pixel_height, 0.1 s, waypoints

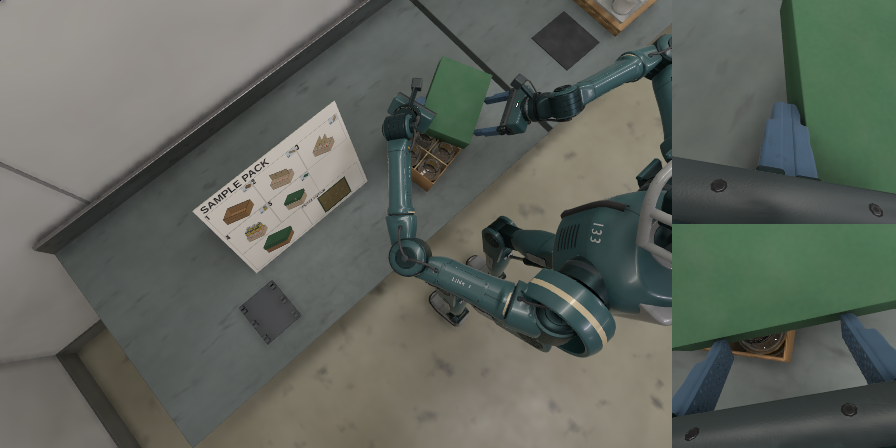R 404 976 514, -58 77 24, 36 -2 93, 90. L 235 974 556, 42 61 67, 84 3 -54, 0. Base. Camera 1121, 0 98 21, 100 0 0

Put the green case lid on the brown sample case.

R466142151501526505500 L417120147499529499500 B500500500
